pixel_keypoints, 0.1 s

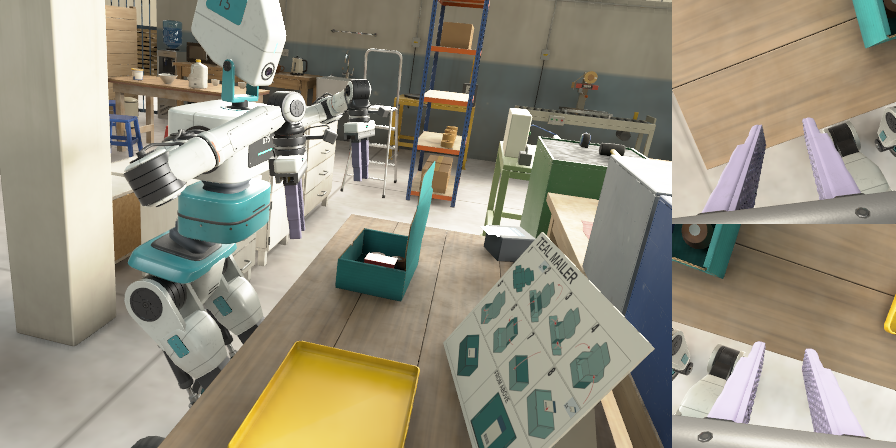R -83 11 1190, 6 95 32, -9 32 -94, 39. L 77 -148 1710, 4 97 24, -45 23 -86, 40. Base. Camera 579, 9 -94 -32

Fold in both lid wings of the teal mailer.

R474427496482504491471514499 L535371486534433489536428487 B500500500
